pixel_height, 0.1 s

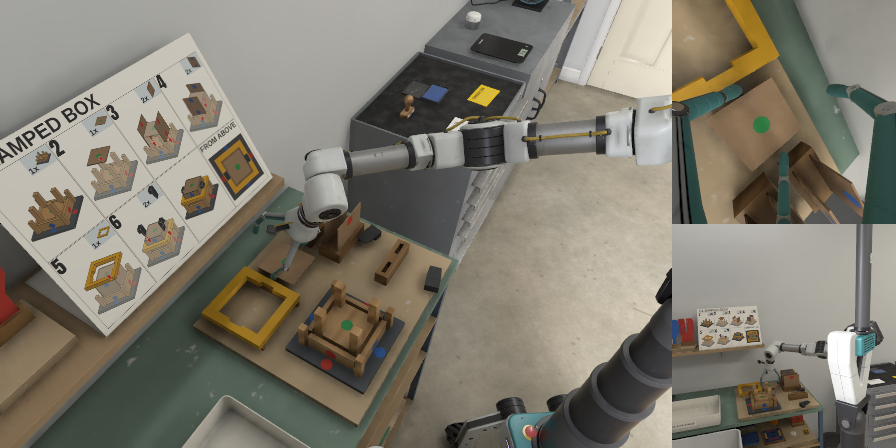R -136 955 800, -43 87 26, 7 -25 97, 127, tips 0 -69 200, 61 35 200, -61 35 200. Base. Camera 1027, 1 73 68, 100 -1 0

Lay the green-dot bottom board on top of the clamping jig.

R277252061500500500499t500501500i500500500m500500500 B500500500
